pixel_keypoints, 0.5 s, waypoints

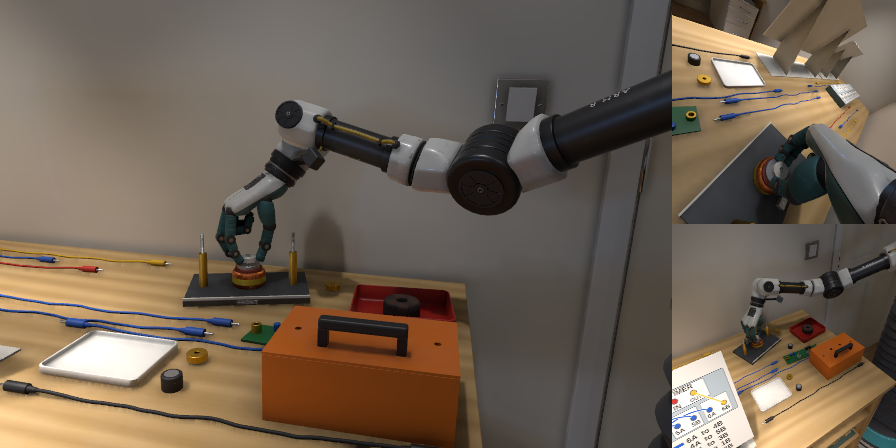R -147 51 846, -3 97 23, -95 5 -31, 21, tips 15 28 125, 24 63 126, 6 65 126, -10 41 66, -22 40 59. Base. Camera 1138, 3 -97 -23

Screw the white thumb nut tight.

R412438501419545490406542512t502517494i499491496m500491497r500500495l501500497 B500500500
